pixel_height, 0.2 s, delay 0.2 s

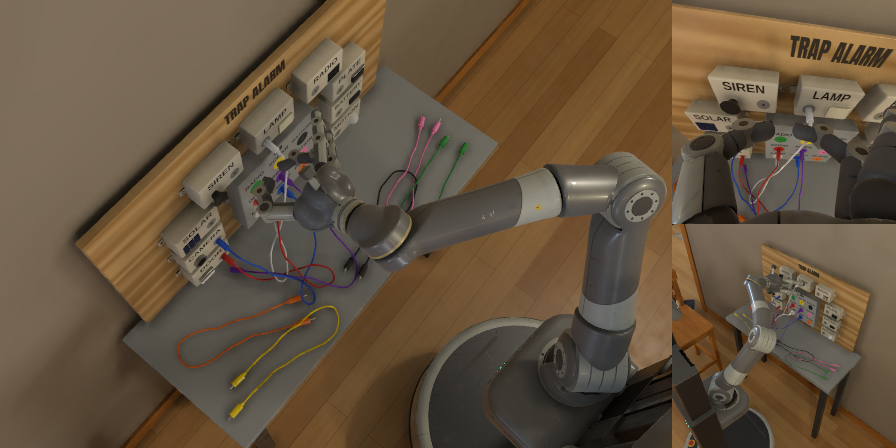R -82 1120 561, -70 39 60, 63 -6 78, 21, tips 0 -23 158, 30 125 157, 0 21 160, -30 125 157. Base. Camera 1490, 2 92 38, 100 -3 0

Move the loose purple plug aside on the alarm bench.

R283155352495500505499t500499499i500500500m500500500r500500500 B500500500
